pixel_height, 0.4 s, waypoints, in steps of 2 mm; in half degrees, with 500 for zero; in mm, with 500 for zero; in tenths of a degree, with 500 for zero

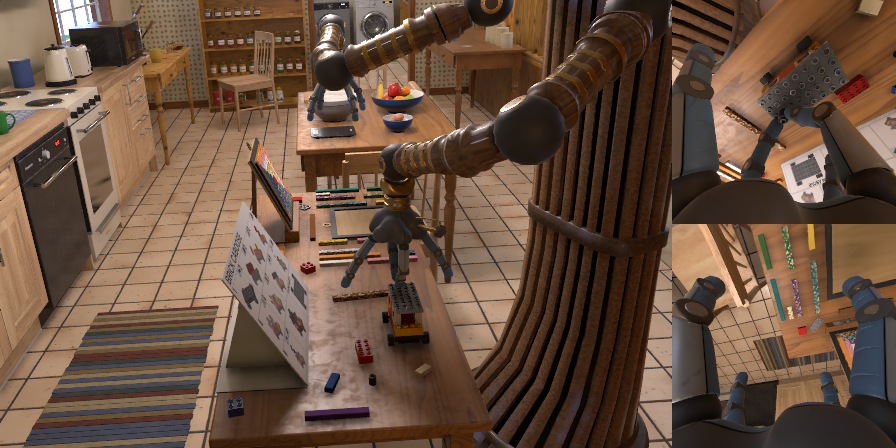R -18 523 2236, 0 100 0, -83 0 -56, 195, tips 0 -110 179, 109 0 179, 0 109 179, -109 0 179. L 115 713 1337, 0 100 0, 14 0 -99, 10, tips 0 15 178, 121 0 175, 0 -15 178, -124 0 174. Base. Camera 1598, -2 39 92, 100 4 0

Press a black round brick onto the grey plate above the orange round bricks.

R336110537t500500500i500500500m500500500r500500500 L397278441500500500490t500491495i500500500m500513492r500500500 B500500500
